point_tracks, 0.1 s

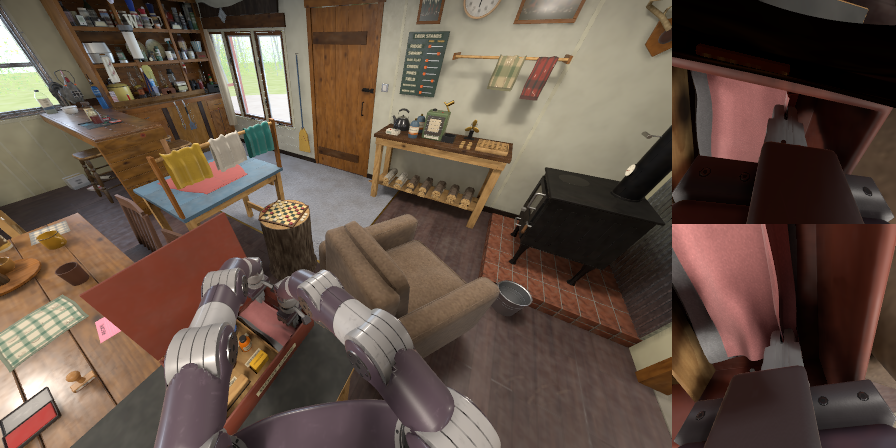R -165 387 876, -1 78 63, 51 -54 67, 2. L -322 318 955, -8 74 67, 51 -55 67, 3. Base. Camera 894, 0 -77 -63
0: (289.1, 305.1, 0.801)
1: (291.0, 324.2, 0.869)
2: (294.6, 319.5, 0.884)
10: (255.1, 281.7, 0.875)
11: (261.5, 295.5, 0.962)
12: (257.6, 299.6, 0.947)
base: (0.000, 0.000, 0.000)

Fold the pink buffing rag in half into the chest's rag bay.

0: (289.1, 305.1, 0.801)
1: (289.3, 326.4, 0.862)
2: (296.2, 317.4, 0.890)
10: (255.1, 281.7, 0.875)
11: (263.1, 293.8, 0.969)
12: (255.9, 301.4, 0.941)
